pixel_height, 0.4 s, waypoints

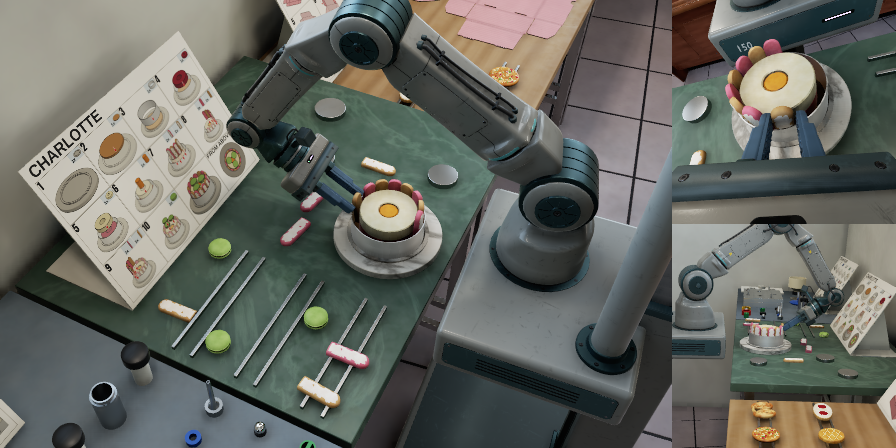R 22 986 962, 78 56 -28, -45 19 -87, 26. Base. Camera 1065, 0 74 67, 100 1 0

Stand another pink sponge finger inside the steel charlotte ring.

R351196084500499500500 B500500500
